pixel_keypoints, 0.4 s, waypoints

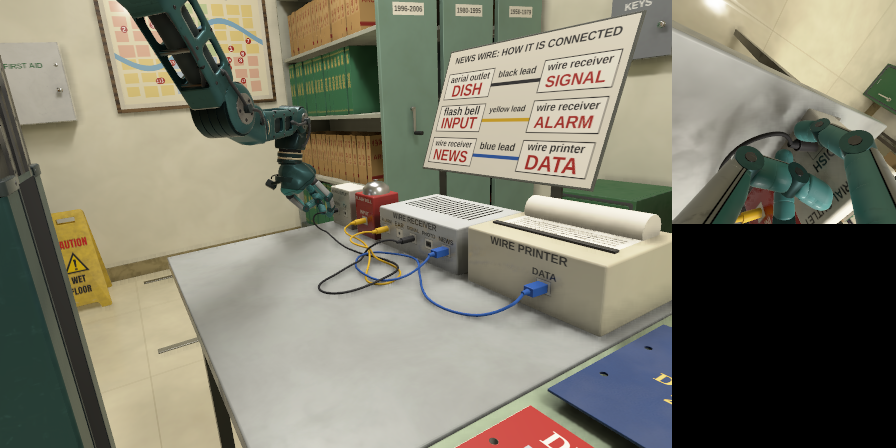R -36 -27 1059, 51 73 44, 72 -65 24, 30, tips 0 29 106, 18 10 153, -18 10 152. Base. Camera 298, -8 -96 -27

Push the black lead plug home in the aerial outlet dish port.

R448415482469479484481463483t500500500i500500500m500500500
